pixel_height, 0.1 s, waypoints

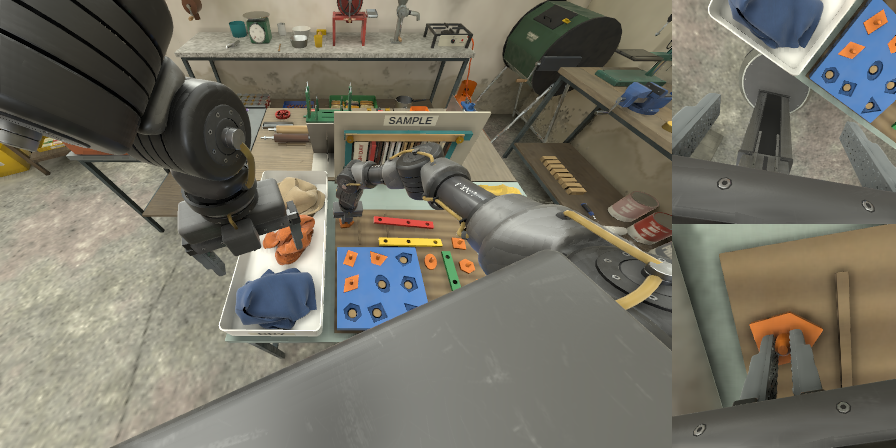R 42 756 563, -2 99 17, 100 0 7, 13. L -118 308 167, 0 100 0, 93 0 38, 110. Camera 789, 0 81 59, 100 0 0

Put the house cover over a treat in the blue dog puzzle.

R348217053500500499496 L259253480500500500500
